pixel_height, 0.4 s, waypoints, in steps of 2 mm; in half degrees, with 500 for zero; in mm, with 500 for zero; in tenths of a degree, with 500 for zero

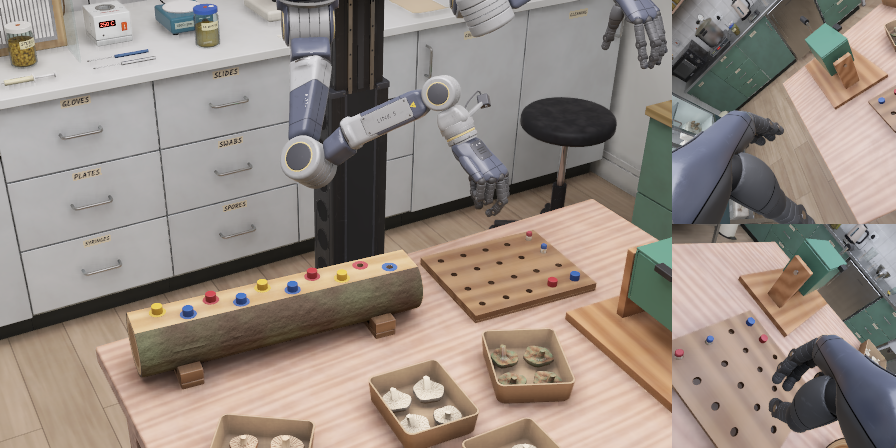R 287 908 1613, 0 100 0, 71 0 -71, 15, tips 15 32 124, 24 62 125, 6 62 125, -10 40 66, -21 40 59. L 582 679 1829, 0 100 0, -47 0 88, 96, tips 15 12 123, 21 -106 124, 4 -106 125, -13 -107 122, -28 -104 102. Base. Camera 1915, 0 51 86, 100 1 0

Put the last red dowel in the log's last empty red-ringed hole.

R527209476500481500499t500500500i500500500m500500500r500500500l500500500 L625053618 B500500500
